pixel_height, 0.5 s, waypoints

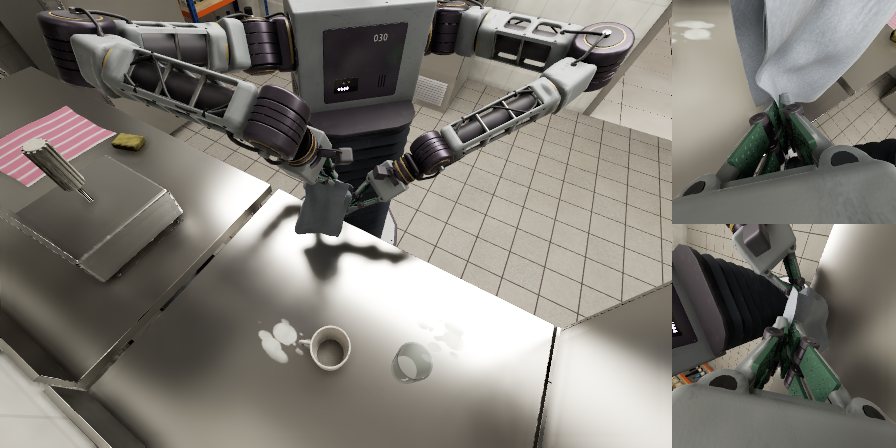R -19 455 438, 24 87 44, -43 50 -75, 4. L 44 600 468, -76 62 -18, -53 -44 73, 2. Camera 705, 1 82 57, 100 -2 0

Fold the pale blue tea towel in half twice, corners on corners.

R322173251493500504496 L347205105499500500498
